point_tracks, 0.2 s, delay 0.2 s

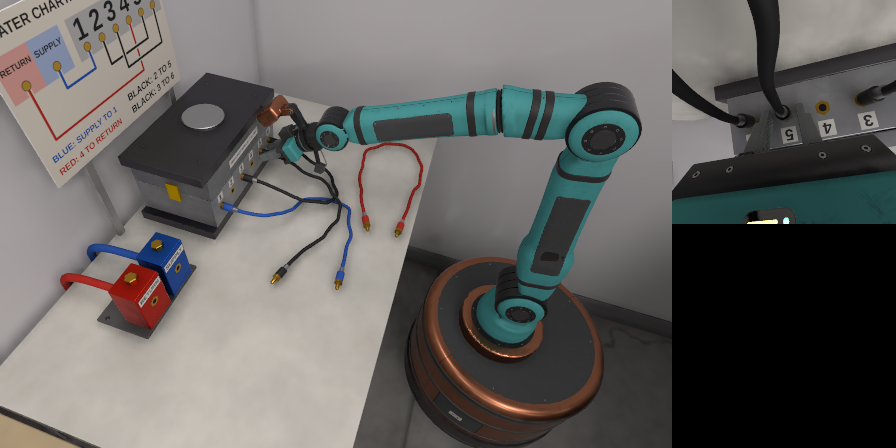R -184 -195 1136, -81 15 56, -30 71 -63, 33. Camera 821, 6 -65 -76
0: (301.2, 139.3, 1.069)
1: (271.1, 145.2, 1.153)
2: (263.1, 157.0, 1.119)

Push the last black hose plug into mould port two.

0: (313.1, 130.6, 1.025)
1: (279.8, 139.1, 1.106)
2: (272.9, 151.5, 1.072)
